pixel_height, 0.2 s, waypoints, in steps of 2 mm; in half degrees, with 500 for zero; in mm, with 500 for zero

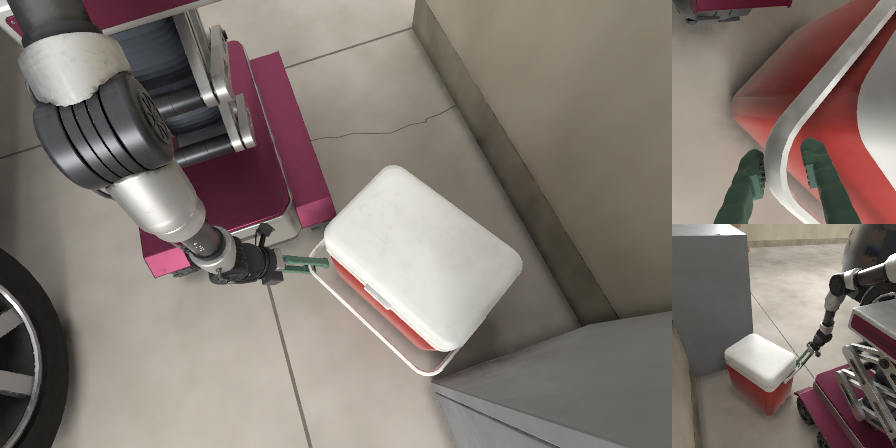R -117 865 219, 56 81 15, 79 -58 21, 29. Camera 1076, -7 93 35, 100 8 0

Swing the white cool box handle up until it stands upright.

R313264115503496494500
